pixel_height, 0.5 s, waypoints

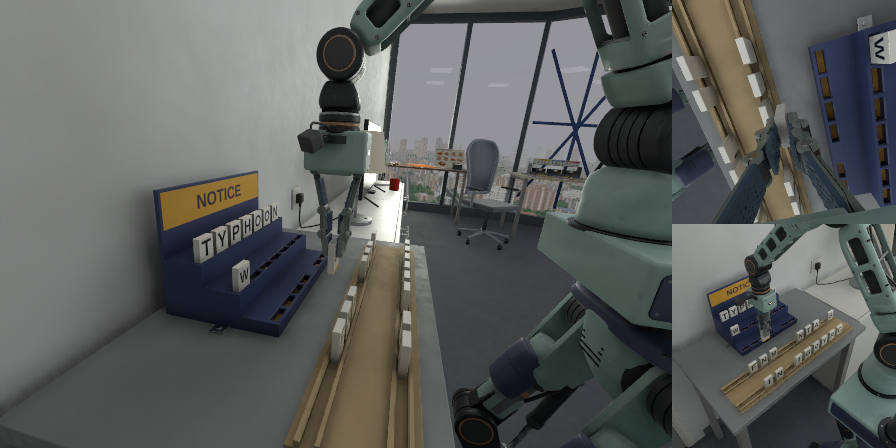R 8 173 478, 2 100 -1, -97 2 23, 11. Base. Camera 312, 2 28 96, 100 -6 0

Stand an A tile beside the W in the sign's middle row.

R252224156500500501489 B500500500
